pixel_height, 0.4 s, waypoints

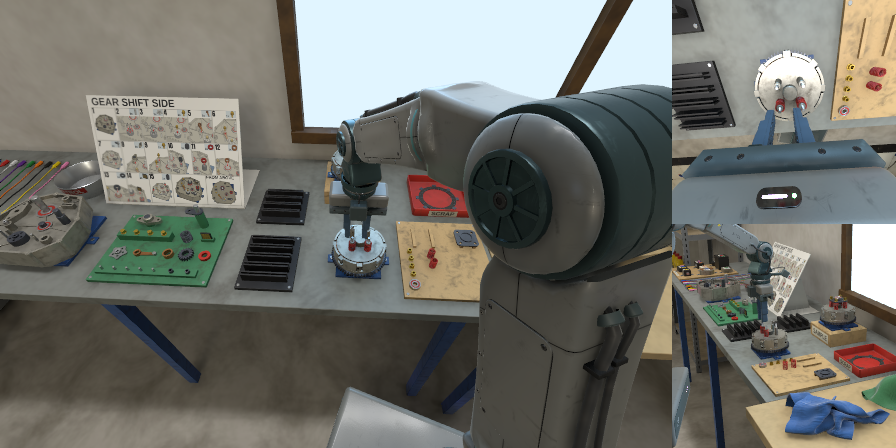R 44 488 443, 0 100 0, 100 0 -5, 26. Base. Head 21 46. Camera 616, 0 72 69, 100 0 0

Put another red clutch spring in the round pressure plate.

R423232128500500500500 B500500500 E499500
